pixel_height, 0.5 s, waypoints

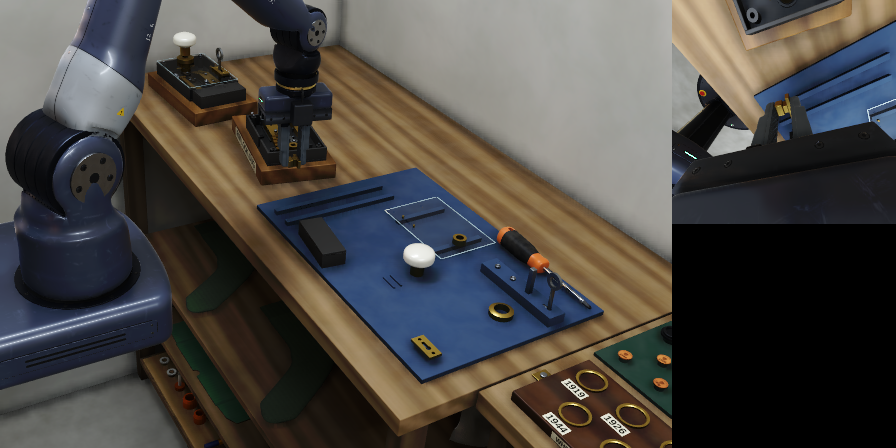R -27 664 1261, 0 100 -1, 94 0 33, 19. Base. Camera 755, 4 53 85, 100 -7 0

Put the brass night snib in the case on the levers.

R260125084501501500481 B500500500
